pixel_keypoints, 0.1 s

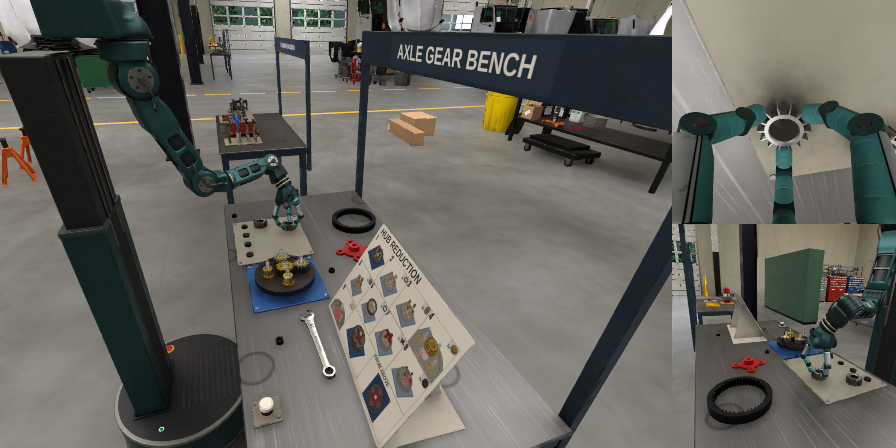R -189 -4 1384, -2 87 49, -90 -23 37, 43, tips 0 -28 151, 24 14 151, -30 17 152. Base. Camera 708, 2 -87 -49

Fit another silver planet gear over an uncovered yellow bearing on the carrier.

R450449477456494479445489476t500511496i484494494m521486491 B500500500
